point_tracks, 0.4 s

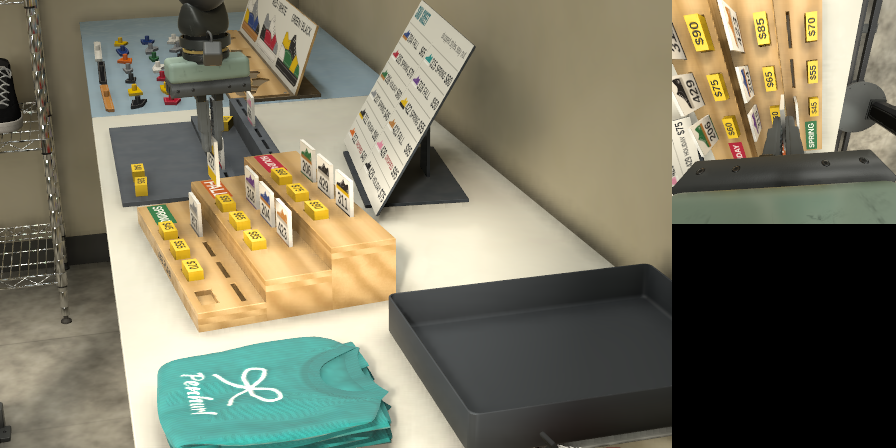R -175 -116 1581, 3 94 35, -95 13 -28, 4. Base. Camera 612, -2 -94 -35
0: (205.3, 56.9, 1.538)
1: (219.3, 140.0, 1.584)
2: (202.6, 141.8, 1.578)
base: (0.000, 0.000, 0.000)

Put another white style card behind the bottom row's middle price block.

0: (198.9, 95.1, 1.507)
1: (211.9, 178.8, 1.552)
2: (197.6, 180.6, 1.546)
